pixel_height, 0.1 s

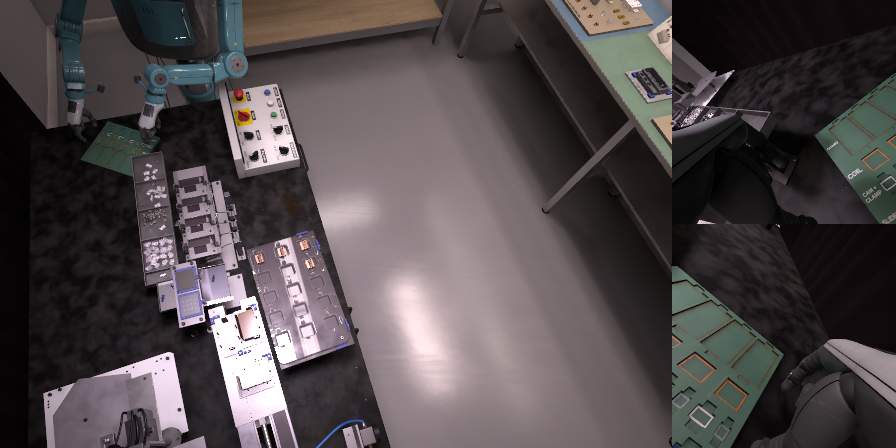R -863 1422 1075, 7 100 -2, -31 0 -95, 39, tips 15 10 124, 15 84 125, 6 43 74. L -583 1337 1010, -6 100 2, 27 -1 96, 40, tips 15 -9 124, 15 -85 125, 6 -44 74. Base. Camera 1634, 5 89 44, 100 -6 0

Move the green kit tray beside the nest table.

R088131212500500500501t500500500i500500500m500501500 L148142255500503501501t500500500m500500500 B500500500
